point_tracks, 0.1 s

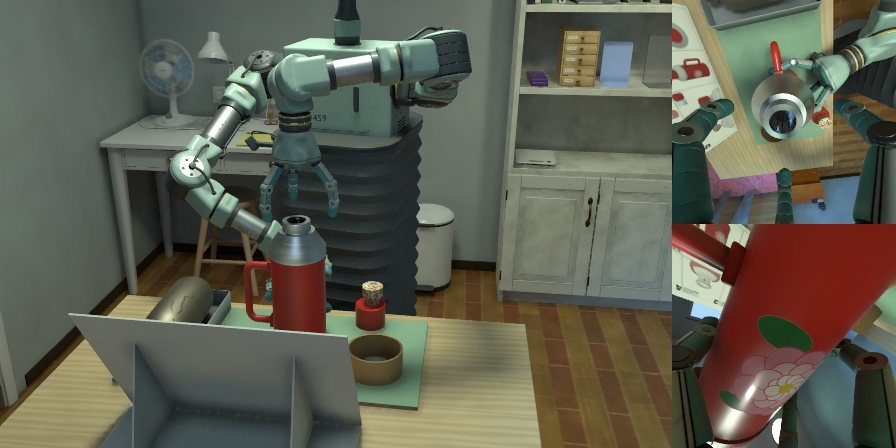R -52 136 1446, 24 35 -91, 97 -9 22, 107, tips 0 -82 144, 37 34 146, -40 34 149. L -73 -34 1367, 1 93 37, -17 -36 92, 122, tips 0 69 146, 59 -35 146, -60 -33 146. Base. Camera 778, -1 -93 -36
0: (297.4, 266.7, 1.555)
1: (277.4, 294.6, 1.432)
2: (339.6, 287.6, 1.460)
3: (0.000, -0.082, 0.144)
4: (0.037, 0.034, 0.146)
5: (-0.040, 0.034, 0.149)
10: (294.7, 143.5, 1.323)
11: (292.2, 193.2, 1.432)
12: (301.3, 218.5, 1.302)
13: (0.000, 0.069, 0.146)
14: (0.059, -0.035, 0.146)
15: (-0.060, -0.033, 0.146)
base: (0.000, 0.000, 0.000)

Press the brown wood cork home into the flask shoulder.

0: (297.6, 266.4, 1.554)
1: (281.5, 294.0, 1.434)
2: (336.3, 287.7, 1.458)
3: (0.000, -0.026, 0.146)
4: (0.016, -0.004, 0.135)
5: (-0.025, -0.002, 0.141)
10: (299.8, 139.6, 1.326)
11: (275.5, 193.3, 1.414)
12: (329.1, 209.9, 1.325)
13: (0.000, 0.070, 0.147)
14: (0.059, -0.034, 0.146)
15: (-0.060, -0.034, 0.146)
